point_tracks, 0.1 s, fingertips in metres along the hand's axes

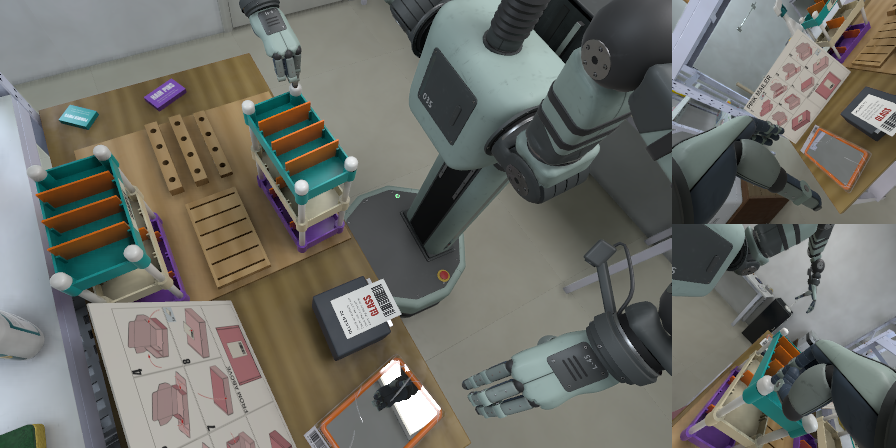R -76 -253 668, 9 61 79, 46 68 -58, 0, tips 18 37 68, 14 40 105, 5 37 62, -8 34 56. L 201 173 445, -8 43 90, 91 -33 24, 81, tips 13 10 103, 18 -89 104, 3 -89 105, -11 -90 102. Base. Camera 1576, 8 -44 -90
0: (278.3, 8.9, 0.573)
1: (290.2, 77.9, 0.673)
2: (294.6, 83.1, 0.662)
3 thumb: (0.018, 0.037, 0.068)
4 index: (0.014, 0.040, 0.105)
5 middle: (0.005, 0.037, 0.062)
6 ring: (-0.008, 0.034, 0.056)
10: (570.4, 357.6, 0.337)
11: (538.5, 351.4, 0.457)
12: (470.3, 387.9, 0.432)
13 thumb: (0.013, 0.010, 0.103)
14 index: (0.018, -0.089, 0.104)
15 middle: (0.003, -0.089, 0.105)
16 ring: (-0.011, -0.090, 0.102)
base: (0.000, 0.000, 0.000)

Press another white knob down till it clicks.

0: (278.3, 17.3, 0.586)
1: (290.1, 83.6, 0.686)
2: (294.4, 88.8, 0.675)
4 index: (0.014, 0.039, 0.105)
6 ring: (-0.008, 0.034, 0.055)
10: (570.9, 357.5, 0.337)
11: (539.0, 351.4, 0.457)
12: (470.8, 387.9, 0.433)
